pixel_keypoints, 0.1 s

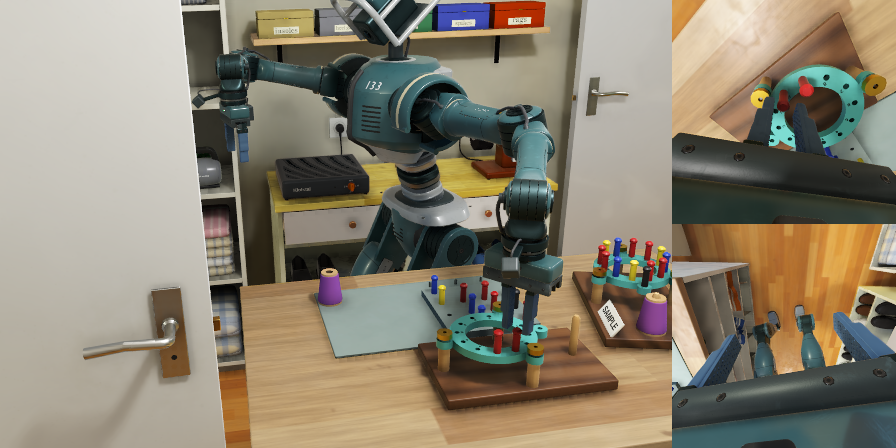R -247 -181 1700, 3 93 36, -40 -32 86, 110. L 291 158 1084, 2 93 36, -76 -22 62, 24. Base. Camera 673, -3 -93 -36

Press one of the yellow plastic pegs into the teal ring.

R397320500 L684512515665607516692620513
